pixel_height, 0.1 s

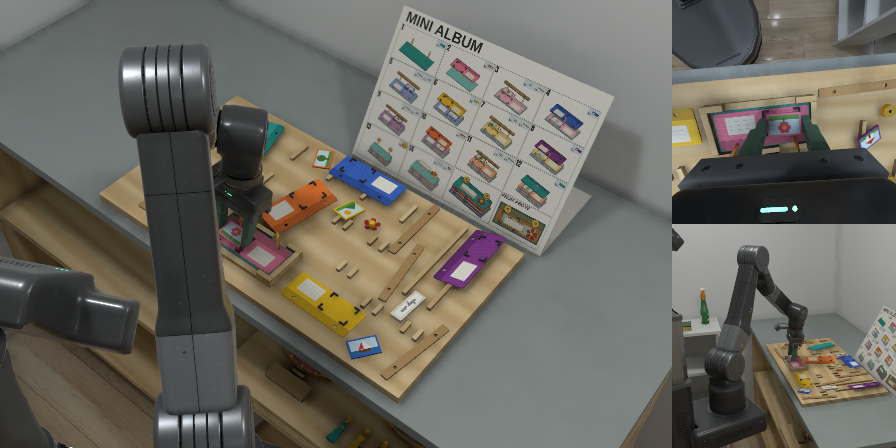R -179 1090 988, -16 99 -1, -77 -12 63, 49. Camera 1145, 0 74 68, 100 0 0

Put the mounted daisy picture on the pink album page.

R233231053500500499495
